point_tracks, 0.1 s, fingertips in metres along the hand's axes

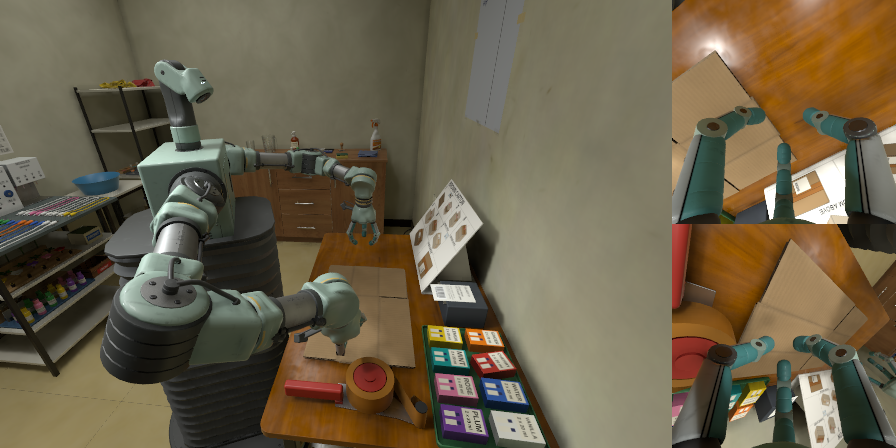R 20 260 738, 11 53 84, 10 -85 52, 26, tips 0 -21 147, 18 10 147, -18 10 147. L 104 57 1154, 4 85 53, 14 -53 84, 50, tips 0 33 147, 28 -16 146, -28 -16 146. Base. Camera 662, -3 -90 -44
0: (338.4, 317.0, 0.637)
1: (342.4, 340.7, 0.726)
2: (344.1, 321.0, 0.750)
3 thumb: (0.000, -0.021, 0.147)
4 index: (0.018, 0.010, 0.147)
5 middle: (-0.018, 0.010, 0.147)
10: (362.8, 210.3, 1.090)
11: (363.1, 232.9, 1.183)
12: (362.0, 243.4, 1.124)
13 thumb: (0.000, 0.033, 0.147)
14 index: (0.028, -0.016, 0.146)
15 middle: (-0.028, -0.016, 0.146)
base: (0.000, 0.000, 0.000)

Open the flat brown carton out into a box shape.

0: (337.9, 318.9, 0.634)
1: (342.0, 342.4, 0.722)
2: (343.7, 322.4, 0.747)
3 thumb: (0.000, -0.021, 0.146)
4 index: (0.019, 0.010, 0.147)
5 middle: (-0.018, 0.011, 0.147)
10: (362.6, 210.5, 1.085)
11: (363.1, 233.0, 1.178)
12: (361.8, 243.6, 1.120)
13 thumb: (0.000, 0.033, 0.146)
14 index: (0.029, -0.017, 0.146)
15 middle: (-0.029, -0.017, 0.146)
